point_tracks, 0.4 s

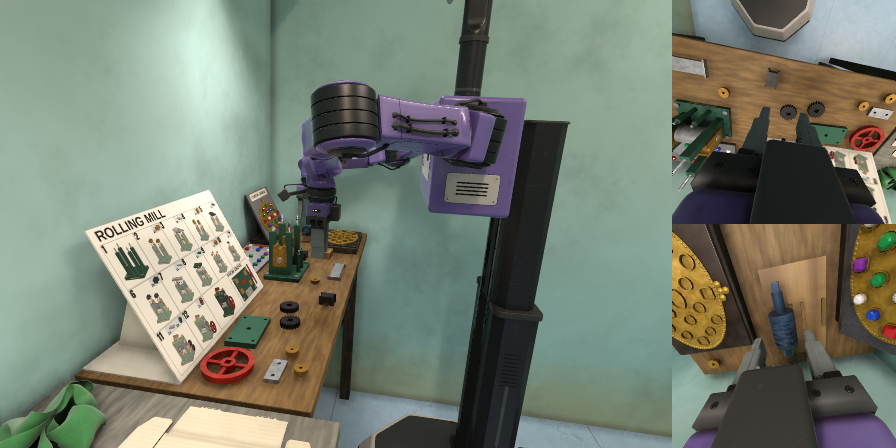R -110 -34 1556, -4 97 25, -99 -8 13, 56. L -40 63 930, -4 97 26, -16 25 -96, 40. Base. Camera 452, 4 -97 -25
0: (308.6, 185.1, 1.525)
1: (317.0, 215.2, 1.551)
2: (298.7, 213.8, 1.561)
10: (320.2, 200.2, 0.899)
11: (315.9, 252.9, 0.901)
12: (320.9, 245.3, 0.958)
base: (0.000, 0.000, 0.000)

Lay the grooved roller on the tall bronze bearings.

0: (308.4, 187.2, 1.528)
1: (316.8, 217.3, 1.554)
2: (298.5, 215.8, 1.564)
10: (320.1, 200.4, 0.899)
11: (316.0, 253.2, 0.901)
12: (321.0, 245.6, 0.958)
